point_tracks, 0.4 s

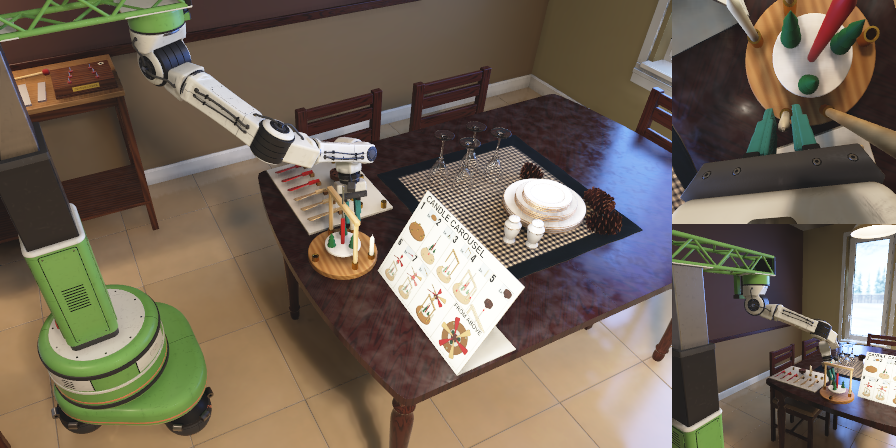R 53 -19 1840, 8 93 37, -97 16 -18, 24. Base. Camera 1264, 0 -76 -65
0: (348.8, 181.2, 1.796)
1: (358.1, 215.9, 1.844)
2: (344.8, 218.0, 1.836)
base: (0.000, 0.000, 0.000)

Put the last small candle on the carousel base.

0: (344.7, 161.2, 1.770)
1: (356.3, 195.7, 1.823)
2: (342.7, 199.3, 1.809)
